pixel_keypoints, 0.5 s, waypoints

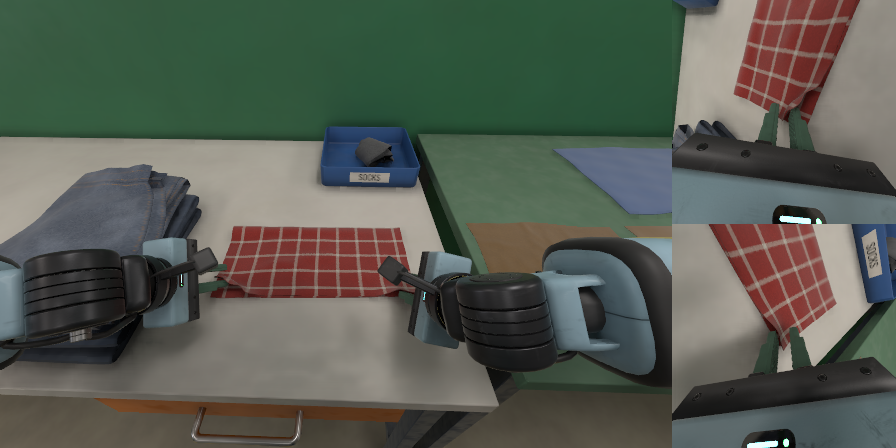R 120 105 451, -14 10 98, 22 -97 13, 17. L -200 88 464, 23 11 97, 11 98 -14, 16. Base. Head 0 42. Camera 1229, 0 -74 -67

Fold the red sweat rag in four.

R620611430574638424576595448 L311584434374618429377577451 B500500500 E499500
